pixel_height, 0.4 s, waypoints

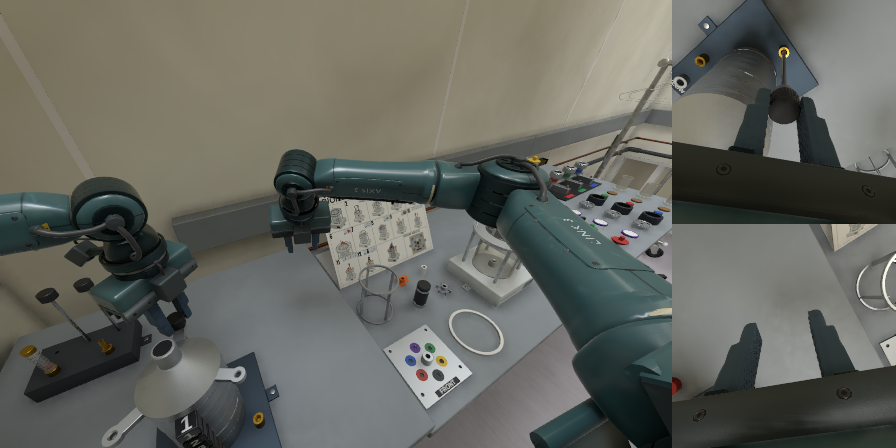R -74 350 433, -7 94 34, 98 1 18, 42. L -262 355 250, -1 100 0, 34 0 94, 24. Base. Camera 572, 0 56 83, 100 0 0

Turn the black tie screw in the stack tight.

R302244222 L174318217499609500492 B500500500
